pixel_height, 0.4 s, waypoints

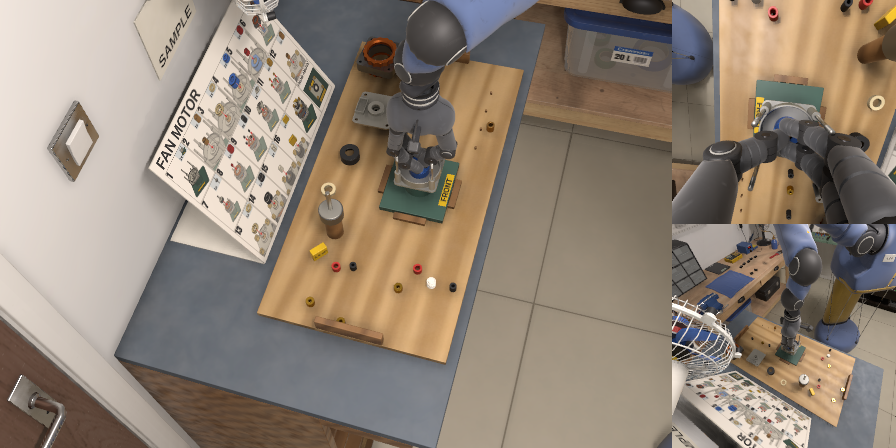R 31 1220 816, 0 100 0, -97 0 25, 0, tips 0 -5 174, 15 4 176, -15 4 176. Base. Camera 1330, -9 87 49, 100 10 0

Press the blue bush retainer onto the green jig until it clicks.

R420139169500500500516t500482502i500515501m500515501 B500500500
